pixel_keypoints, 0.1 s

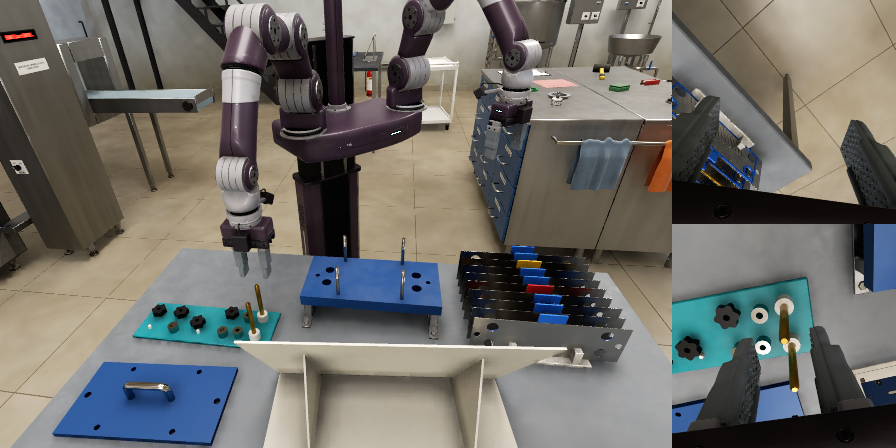R -174 99 815, 4 86 51, 99 4 -16, 40. L 435 -194 981, 5 85 52, 84 -31 44, 94. Base. Camera 651, -4 -85 -52

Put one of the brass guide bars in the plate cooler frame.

R411514514407581513433584513 L674317500679380500651395500
